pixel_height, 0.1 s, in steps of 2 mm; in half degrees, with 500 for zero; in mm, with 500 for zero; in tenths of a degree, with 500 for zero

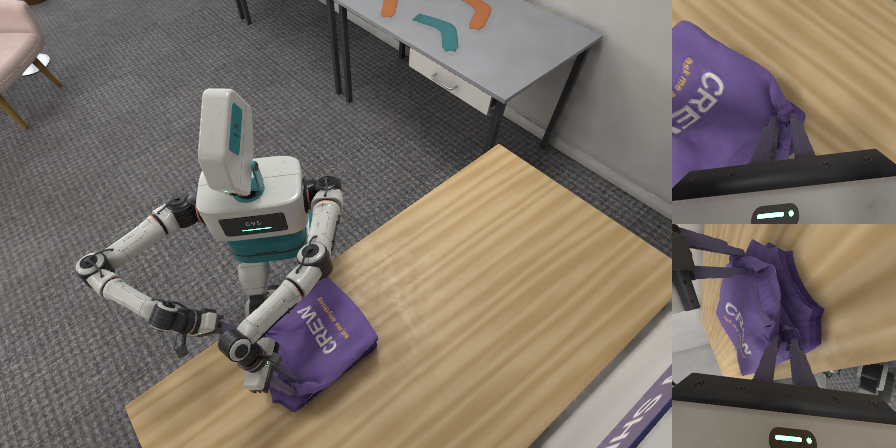R -367 1217 468, 70 71 6, -71 69 16, 22. L -229 1220 318, 38 91 -13, -15 -8 -99, 22. Base. Camera 2097, -7 82 57, 100 8 0

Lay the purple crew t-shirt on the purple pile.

R247333441500500500500 L290385438 B500500500
